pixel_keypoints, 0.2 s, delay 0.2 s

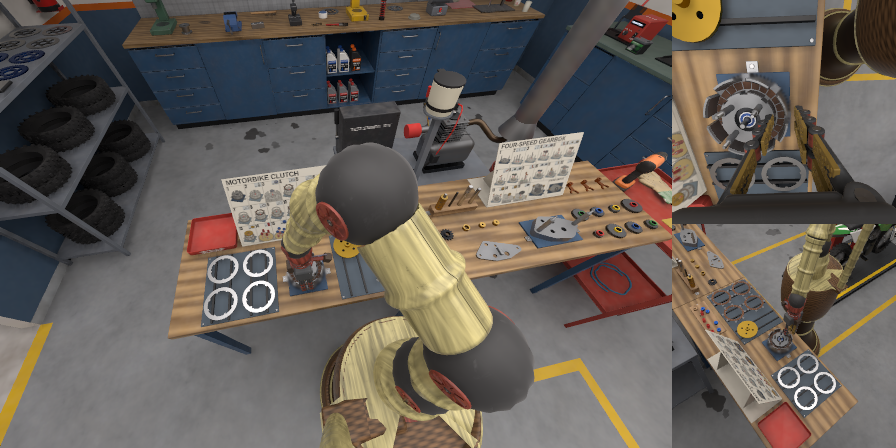R -106 206 880, -1 56 83, 20 81 -54, 34. Base. Camera 925, 0 -56 -83

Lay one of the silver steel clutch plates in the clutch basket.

R458553433461557455465596427
